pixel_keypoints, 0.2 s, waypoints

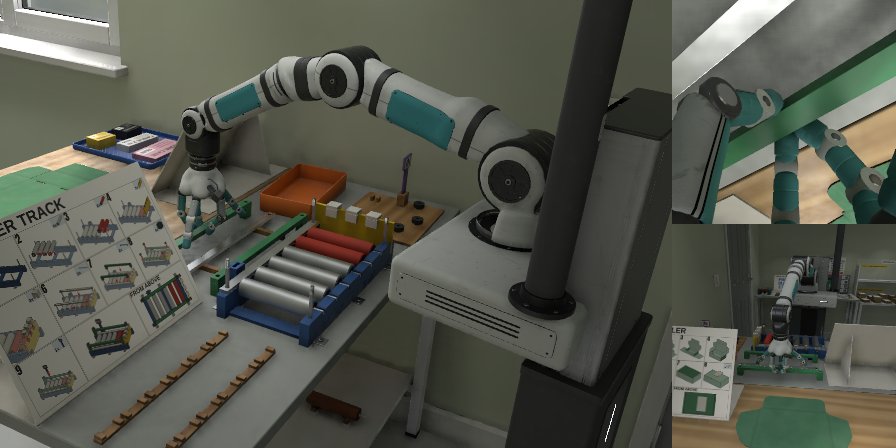R -303 8 1630, -7 90 42, -89 -24 37, 15, tips 0 -15 146, 111 -36 130, 8 14 145, -8 14 145, -106 -34 135. Base. Camera 756, 7 -90 -42

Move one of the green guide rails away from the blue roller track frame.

R367431500373506501362501499t500499500i500500500m500501500r500501500l499500500
